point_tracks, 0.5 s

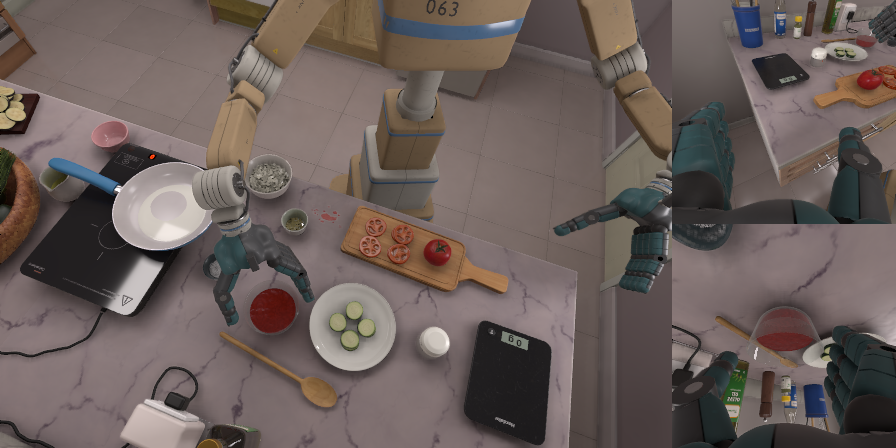R -148 158 799, 23 84 50, 88 -39 26, 135, tips 0 -82 180, 43 78 184, 14 78 184, -14 78 184, -43 78 184. L 619 70 872, -64 76 14, -71 -65 28, 156, tips 0 97 180, 43 -93 183, 14 -93 183, -14 -93 183, -43 -93 183. Camera 879, 5 -48 -88
0: (246.9, 251.9, 0.740)
1: (231.6, 312.9, 0.780)
2: (298.9, 281.1, 0.819)
3: (0.000, -0.082, 0.180)
4: (0.043, 0.078, 0.184)
5: (0.014, 0.078, 0.184)
6: (-0.014, 0.078, 0.184)
7: (-0.043, 0.078, 0.184)
10: (637.8, 214.0, 0.855)
11: (566.1, 228.6, 0.897)
12: (634.6, 279.1, 0.848)
13: (0.000, 0.097, 0.180)
14: (0.043, -0.093, 0.183)
15: (0.014, -0.093, 0.183)
16: (-0.014, -0.093, 0.183)
17: (-0.043, -0.093, 0.183)

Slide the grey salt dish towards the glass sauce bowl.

0: (221.4, 236.4, 0.718)
1: (205.6, 291.9, 0.779)
2: (272.3, 257.5, 0.825)
4: (0.043, 0.078, 0.183)
5: (0.014, 0.078, 0.183)
6: (-0.014, 0.079, 0.184)
7: (-0.043, 0.078, 0.183)
10: (637.7, 214.1, 0.855)
11: (566.0, 228.7, 0.897)
12: (634.5, 279.1, 0.848)
